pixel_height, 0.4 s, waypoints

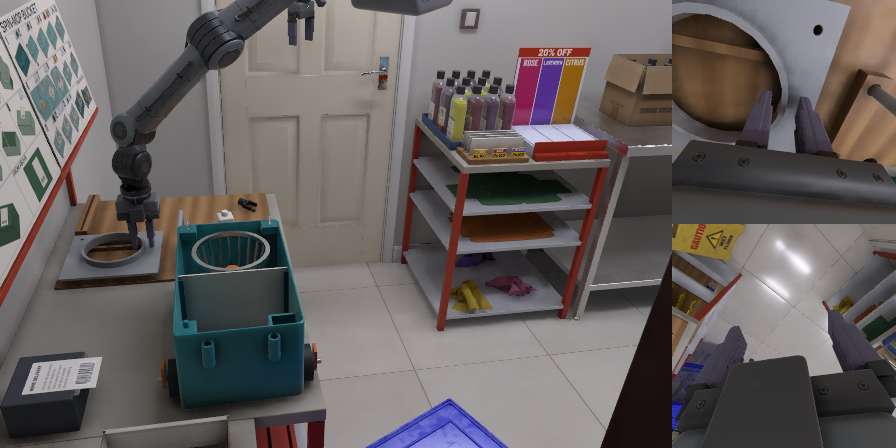R -104 407 2065, 0 100 0, 48 0 88, 94. L -446 744 1242, 0 100 1, 98 0 20, 28. Base. Camera 795, 2 48 88, 100 -4 0

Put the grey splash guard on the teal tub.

R300038389 L143245038499500501472 B500500500
